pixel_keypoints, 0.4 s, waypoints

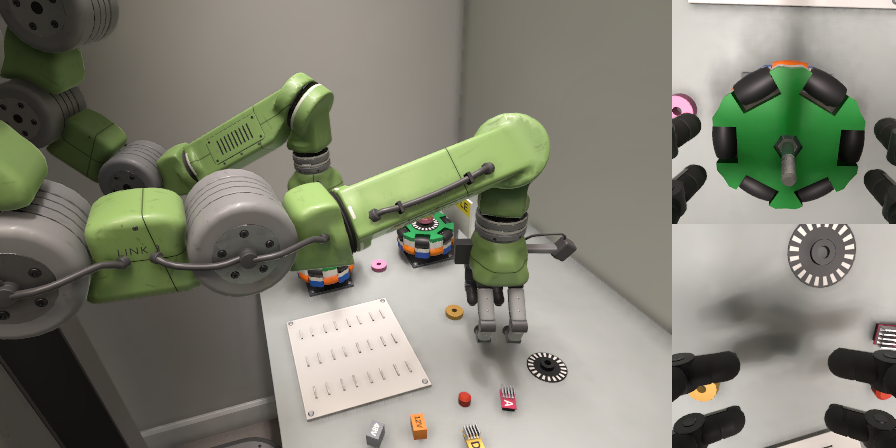R 217 136 615, 9 85 51, -11 52 -85, 47, tips 18 -31 130, 18 32 131, -18 32 131, -18 -32 131. L -23 34 790, 10 86 51, -97 21 -16, 107, tips 18 64 147, 18 -59 147, -18 -59 147, -18 62 146. Base. Camera 513, -10 -85 -51

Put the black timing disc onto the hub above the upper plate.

R721593469701670470715722474i500499500m500500500r500500500 L481397579456493573522471573t500502499i500495500m500495500r500504500 B500500500
